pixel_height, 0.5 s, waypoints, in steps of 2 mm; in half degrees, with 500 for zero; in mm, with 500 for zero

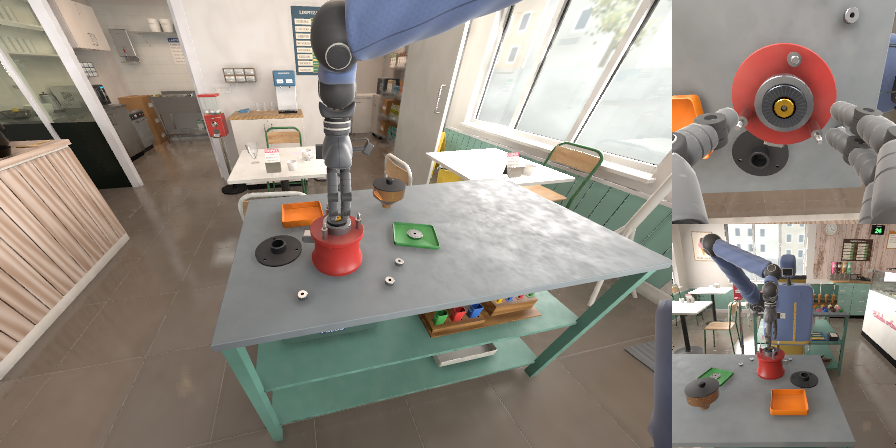R 2 295 528, 0 100 0, 8 0 -100, 92, tips 0 -58 177, 15 56 178, -15 57 178. Camera 1336, 0 57 82, 100 0 0

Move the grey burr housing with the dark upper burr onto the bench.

R336219493500500500501t500500500i500500500m500500500
